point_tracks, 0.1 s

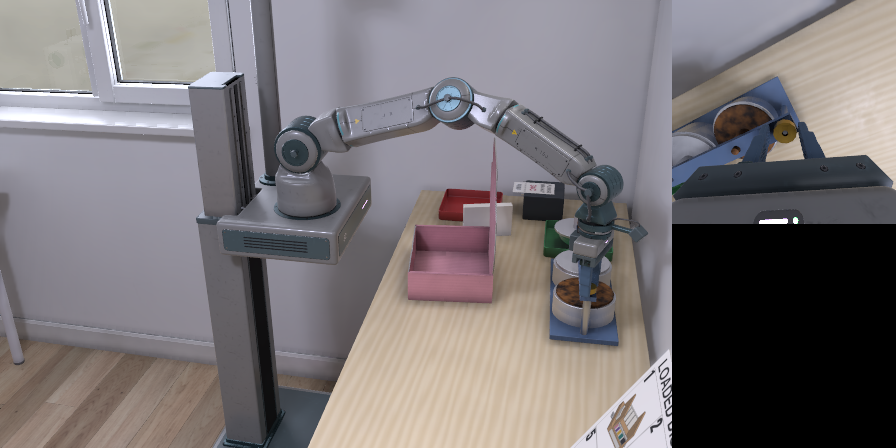R 525 128 1592, 4 91 42, -58 36 -73, 40. Base. Camera 958, -5 -90 -43
0: (593.7, 232.5, 1.542)
1: (593.0, 278.7, 1.614)
2: (583.1, 290.9, 1.570)
base: (0.000, 0.000, 0.000)

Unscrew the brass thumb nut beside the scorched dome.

0: (593.8, 232.8, 1.541)
1: (591.0, 281.1, 1.605)
2: (585.4, 289.0, 1.577)
